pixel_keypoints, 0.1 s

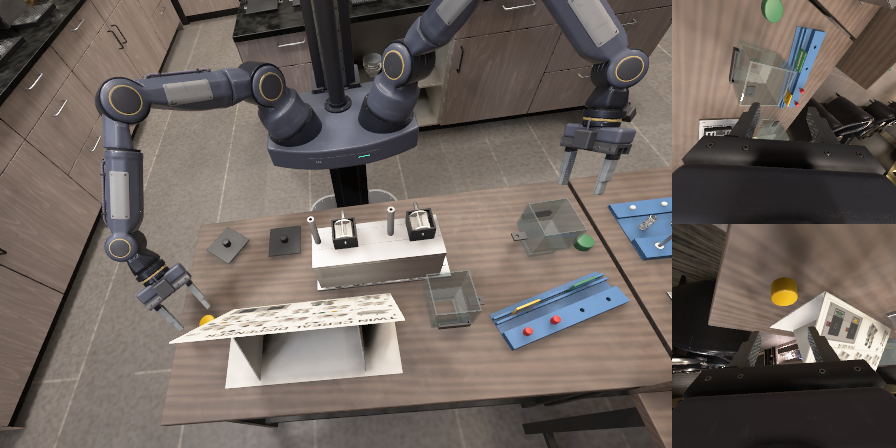R -352 223 810, 57 78 24, 72 -62 30, 66. L 529 -87 712, -3 92 38, 35 37 -86, 66. Base. Camera 832, -13 -55 -83

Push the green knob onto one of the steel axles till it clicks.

R323579500 L782367528787458526741444513 B500500500
